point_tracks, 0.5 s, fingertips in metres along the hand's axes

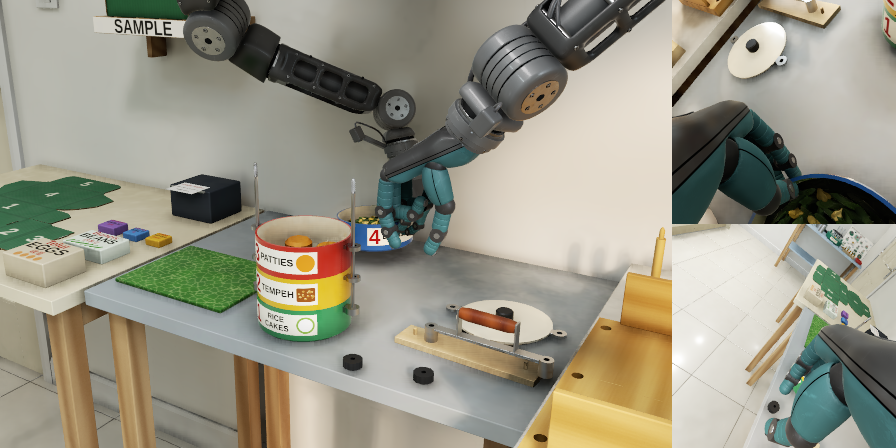R 88 19 840, 0 95 33, -85 -17 50, 16, tips 15 25 124, 15 69 126, 6 43 74, -10 41 66. L 121 9 1385, -18 83 54, -57 -53 63, 0, tips 15 -38 123, 25 -48 124, 6 -51 124, -10 -42 56. Base. Camera 1294, 0 -95 -33
0: (415.1, 136.5, 0.801)
1: (426.2, 242.4, 0.831)
2: (397.5, 236.7, 0.849)
3 thumb: (0.015, 0.025, 0.124)
4 index: (0.015, 0.069, 0.126)
5 middle: (0.006, 0.043, 0.074)
6 ring: (-0.010, 0.041, 0.066)
10: (413.9, 173.0, 1.320)
11: (395.7, 224.9, 1.391)
12: (402.4, 230.6, 1.378)
13 thumb: (0.015, -0.038, 0.123)
14 index: (0.025, -0.048, 0.124)
15 middle: (0.006, -0.051, 0.124)
16 ring: (-0.010, -0.042, 0.056)
base: (0.000, 0.000, 0.000)

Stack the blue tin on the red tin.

0: (415.0, 136.6, 0.801)
1: (426.0, 242.3, 0.831)
2: (397.6, 236.7, 0.849)
10: (388.5, 141.6, 1.236)
11: (376.8, 194.6, 1.319)
12: (380.5, 201.3, 1.304)
13 thumb: (0.020, -0.073, 0.104)
14 index: (0.019, -0.035, 0.117)
15 middle: (0.004, -0.034, 0.113)
16 ring: (-0.010, -0.042, 0.057)
